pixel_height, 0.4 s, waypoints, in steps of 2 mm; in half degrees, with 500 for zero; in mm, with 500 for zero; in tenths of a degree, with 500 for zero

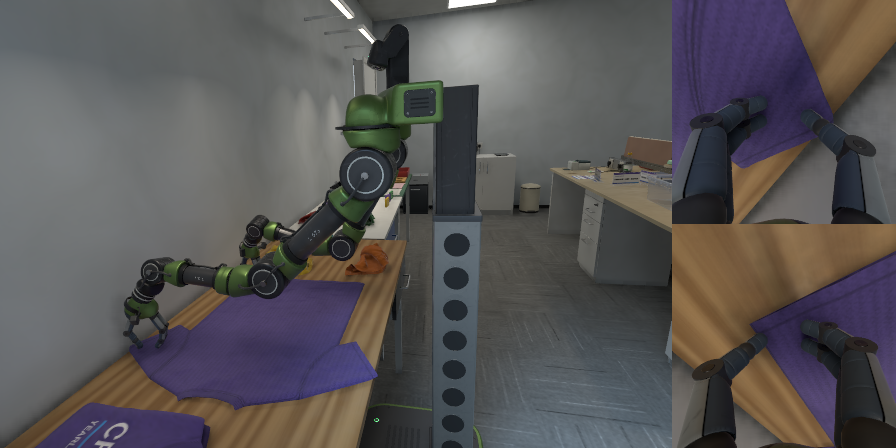R -385 607 1440, 0 100 0, 81 0 -59, 36, tips 0 -27 145, 12 26 147, -12 26 147. L -599 606 981, 0 100 0, -99 0 -14, 37, tips 0 27 145, 12 -26 147, -12 -26 147. Base. Camera 1411, -2 27 96, 100 6 0

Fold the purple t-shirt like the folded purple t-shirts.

R252277399500500500501t500500500i500500500m500500500 L149343399500500500501t500500500i500500500m500500500 B500500500
